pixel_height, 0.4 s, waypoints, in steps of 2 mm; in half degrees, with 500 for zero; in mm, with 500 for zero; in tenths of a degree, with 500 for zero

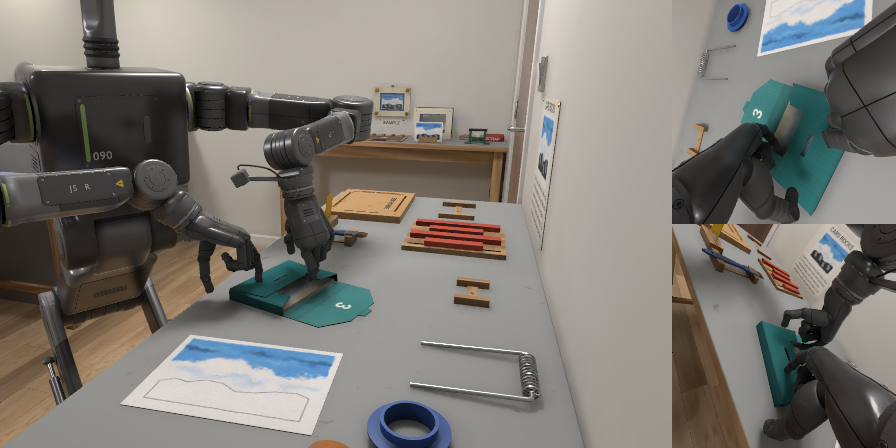R -183 347 805, 12 99 -3, 95 -11 30, 50, tips 15 3 124, 15 91 125, 6 44 75, -10 40 66, -21 39 59. L -70 341 865, -13 90 42, -50 -42 76, 37, tips 15 -11 113, 15 -83 114, 6 -44 74, -9 -40 66, -22 -39 59. Base. Camera 1177, 0 29 96, 100 0 0

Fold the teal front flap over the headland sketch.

R232286409499500505497t501500500i503494501m500500500r500499500l500500500 L302266415500500500501t500500501i501500501m500500500r500500500l500500500 B500500500
